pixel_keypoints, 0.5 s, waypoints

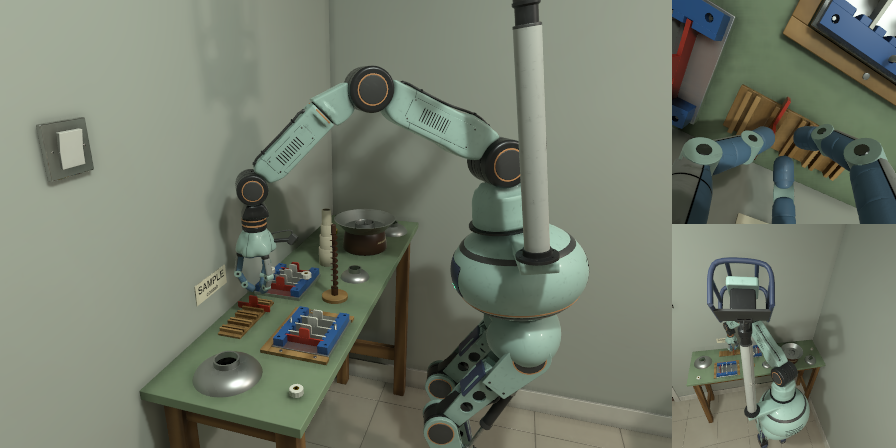R -191 152 1242, 2 94 33, -33 32 -89, 19, tips 0 -17 147, 15 9 147, -15 8 146. Base. Camera 634, -2 -94 -33

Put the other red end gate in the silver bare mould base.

R412527512418590508413598514t500500500i500500500m500500500 B500500500
